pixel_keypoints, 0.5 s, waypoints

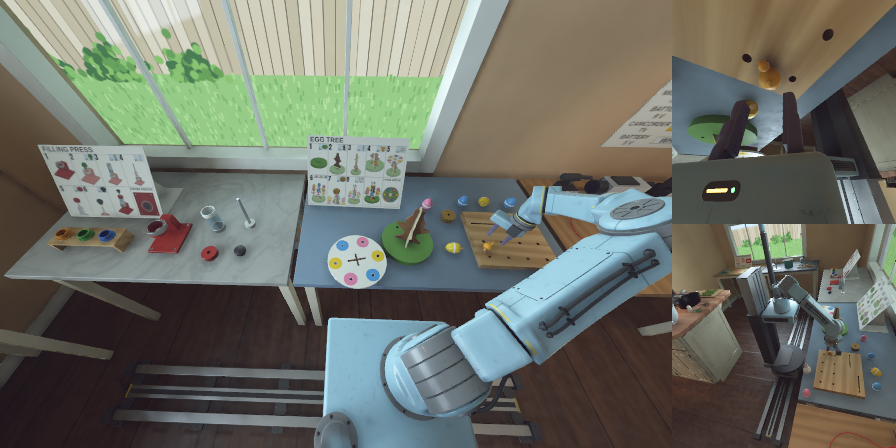R 601 60 807, -11 67 73, 64 61 -47, 41. Base. Head 2 53. Camera 777, 0 -61 -80

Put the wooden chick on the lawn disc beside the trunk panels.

R676504559646527551662544551 B500500500 E500500
